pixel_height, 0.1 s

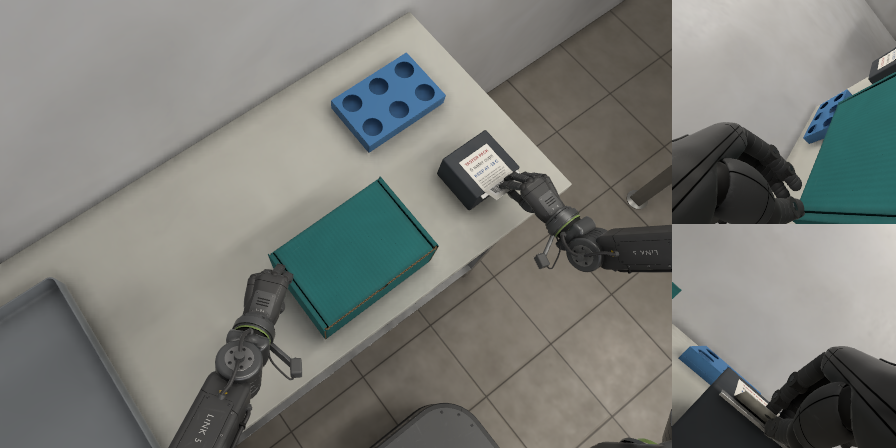R 349 1049 449, -42 71 57, -42 -71 57, 0, tips 13 34 104, 20 44 105, 6 44 105, -8 34 53, -18 33 49. L -86 962 227, 9 91 41, -21 42 -88, 4, tips 12 -31 105, 20 -48 105, 5 -48 105, -8 -34 56, -18 -33 50. Base. Camera 1139, 0 94 33, 100 -1 0

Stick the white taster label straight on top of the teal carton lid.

R507181107t501508497i499494498m500495498r500500498l500500498 L282284177500500500501t500500500i500500500m500500501r500500500l500500500 B500500500
